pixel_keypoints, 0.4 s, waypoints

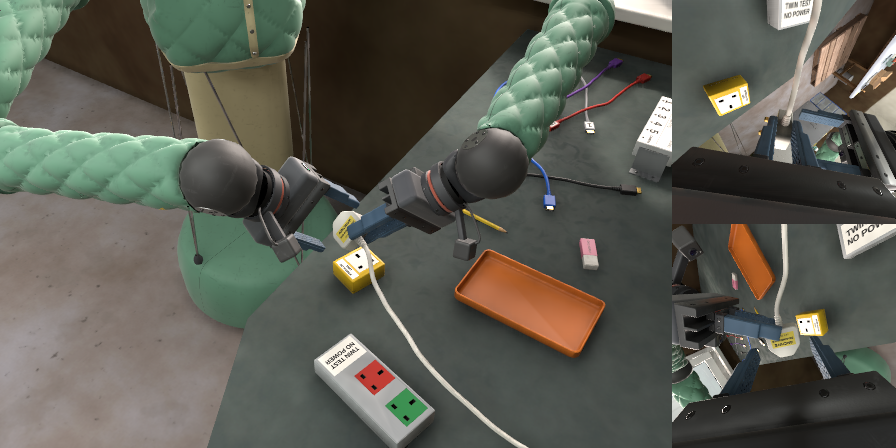R -5 -2 876, 62 25 74, -60 76 25, 70. L 38 13 889, -76 42 49, -62 -25 -74, 20. Camera 769, -3 -72 -69

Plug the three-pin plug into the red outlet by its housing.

R454471532529470529491541528 L594456498521510508529515492
